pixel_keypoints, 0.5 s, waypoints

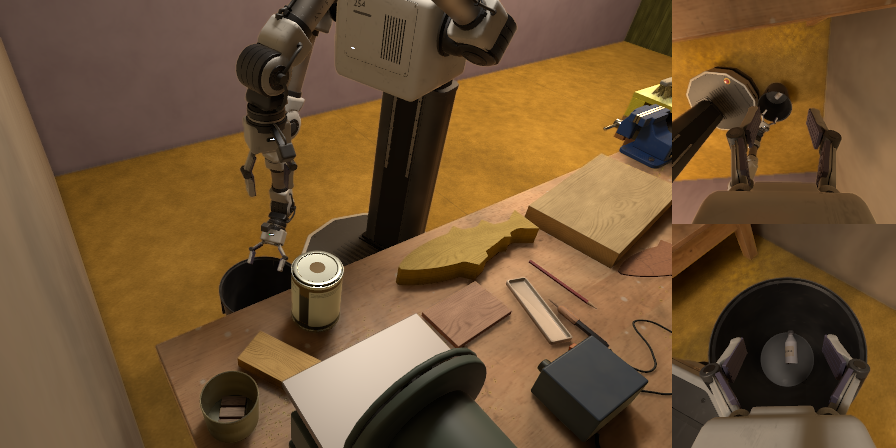R -238 144 1583, -25 95 -17, -96 -22 19, 94. L -124 -74 889, -5 77 63, -92 21 -33, 60. Camera 1483, 5 -77 -63

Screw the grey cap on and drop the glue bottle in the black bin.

R441486492447543491415532491 L431354500413446500454434500
